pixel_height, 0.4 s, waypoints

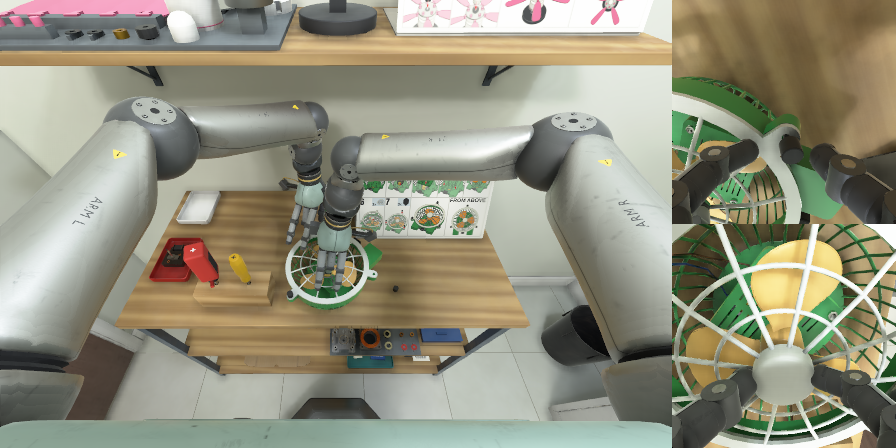R -21 575 362, -16 99 -4, 1 -4 -100, 32, tips 0 -26 144, 23 78 145, 0 24 145, -23 78 145. L -57 574 483, 6 99 -14, 46 10 88, 33, tips 0 26 145, 23 -103 129, 0 -24 147, -23 -102 129. Base. Head 0 50. Camera 696, 0 77 64, 100 0 0

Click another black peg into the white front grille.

R327261110500500499485t500531487i500500500m500453474r500501499 L316223118500500500499t500499500i500500500m500502500r500500500 B500500500
